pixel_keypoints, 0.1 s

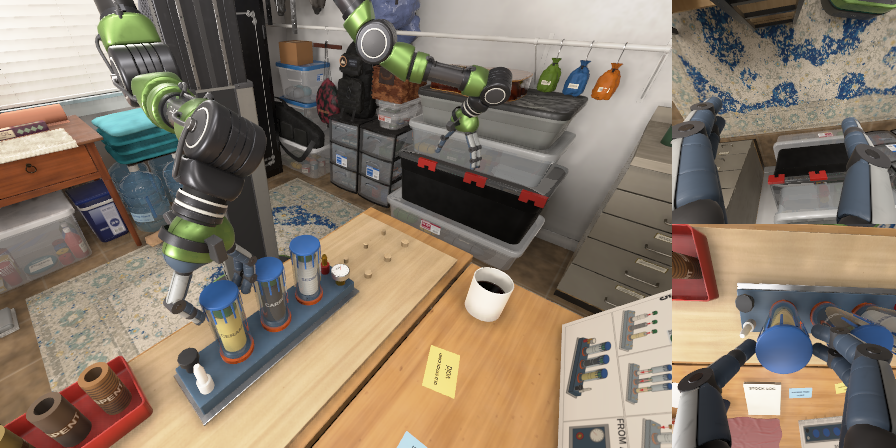R -175 112 464, 1 80 60, 59 -48 64, 59, tips 0 -38 145, 12 38 146, -12 38 146. L 392 -221 1002, 0 81 59, -55 -49 68, 126, tips 0 75 145, 12 -74 147, -12 -74 147. Base. Camera 1383, -1 -81 -59

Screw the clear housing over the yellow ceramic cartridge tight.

R362516501372643481395579516t500499501i500500500m500500500 L627342500 B500500500
